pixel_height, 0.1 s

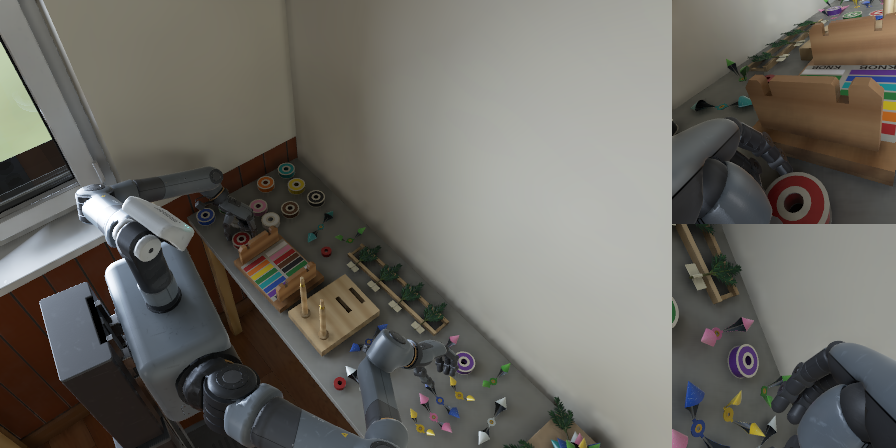R 237 1331 586, 36 87 -35, 67 2 74, 31, tips 17 23 124, 26 70 125, 6 71 125, -15 70 121. L -309 1459 1109, 0 93 -36, -100 0 1, 40, tips 17 -7 124, 27 -83 125, 6 -44 75, -13 -40 67. Camera 1479, 0 78 62, 100 1 0

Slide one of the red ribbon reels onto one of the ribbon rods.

R435374148500500500501t500500500i500500500m500500500r500500500 L241237016500500500495t500497500i500505500m500500499r500500499
